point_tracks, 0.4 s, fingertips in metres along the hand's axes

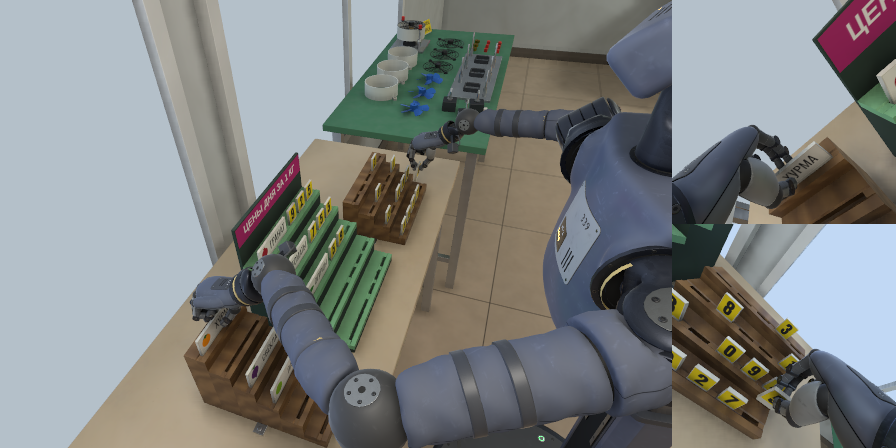R 260 -184 1457, -6 64 76, -94 -30 18, 2, tips 15 36 124, 23 54 125, 6 53 125, -10 40 65, -21 39 59. L -236 184 909, -22 76 61, 91 40 -16, 18, tips 15 -30 124, 23 -63 125, 6 -63 125, -10 -40 66, -21 -40 59. Base. Camera 1729, -4 -76 -64
0: (424.9, 135.0, 1.365)
1: (420.5, 165.9, 1.455)
2: (413.6, 164.0, 1.459)
3 thumb: (0.015, 0.036, 0.124)
4 index: (0.023, 0.054, 0.125)
5 middle: (0.006, 0.053, 0.125)
6 ring: (-0.010, 0.040, 0.065)
7 little: (-0.021, 0.039, 0.059)
10: (220.1, 274.4, 0.835)
11: (224.1, 320.2, 0.906)
12: (207.5, 312.0, 0.912)
13 thumb: (0.015, -0.030, 0.124)
14 index: (0.023, -0.063, 0.125)
15 middle: (0.006, -0.063, 0.125)
16 ring: (-0.010, -0.040, 0.066)
17 little: (-0.021, -0.040, 0.059)
base: (0.000, 0.000, 0.000)

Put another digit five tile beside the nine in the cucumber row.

0: (407.7, 127.6, 1.295)
1: (404.3, 160.7, 1.384)
2: (397.9, 158.9, 1.388)
3 thumb: (0.017, 0.056, 0.117)
4 index: (0.021, 0.046, 0.121)
5 middle: (0.006, 0.042, 0.120)
6 ring: (-0.010, 0.040, 0.061)
7 little: (-0.020, 0.040, 0.055)
10: (219.9, 274.7, 0.835)
11: (224.0, 320.5, 0.906)
12: (207.3, 312.3, 0.912)
16 ring: (-0.010, -0.041, 0.066)
17 little: (-0.022, -0.040, 0.059)
